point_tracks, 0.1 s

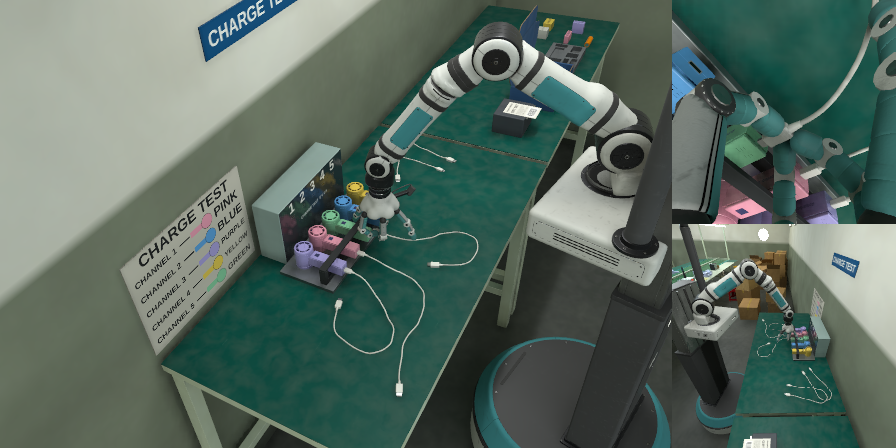R 123 27 1731, 4 75 66, -47 60 -64, 11, tips 0 -14 132, 90 -29 145, 7 11 132, -7 11 132, -90 -29 145. Base. Camera 1218, -7 -76 -65
0: (378.7, 199.7, 1.651)
1: (380.8, 229.2, 1.740)
2: (376.2, 235.8, 1.721)
3: (0.000, -0.014, 0.132)
4: (0.090, -0.029, 0.145)
5: (0.007, 0.011, 0.132)
6: (-0.007, 0.011, 0.132)
7: (-0.090, -0.029, 0.145)
base: (0.000, 0.000, 0.000)

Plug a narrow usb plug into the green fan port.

0: (378.4, 204.0, 1.661)
1: (379.5, 234.2, 1.747)
2: (376.5, 238.5, 1.734)
3: (0.000, -0.007, 0.128)
5: (0.005, 0.006, 0.129)
6: (-0.005, 0.004, 0.128)
